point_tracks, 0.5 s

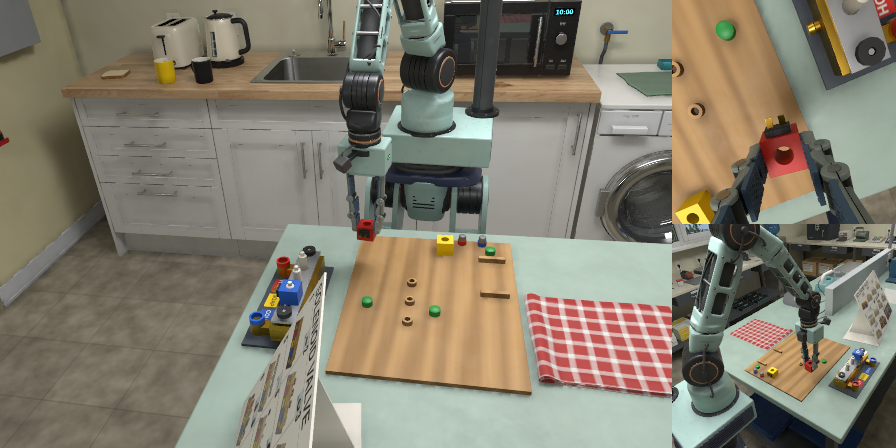R 65 -6 1158, 5 86 51, -95 -12 30, 35. Base. Camera 709, -5 -86 -51
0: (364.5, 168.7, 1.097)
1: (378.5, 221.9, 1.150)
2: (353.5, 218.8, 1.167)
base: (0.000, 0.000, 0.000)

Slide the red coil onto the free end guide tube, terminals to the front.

0: (326.2, 165.5, 1.046)
1: (332.0, 222.1, 1.099)
2: (327.5, 217.5, 1.116)
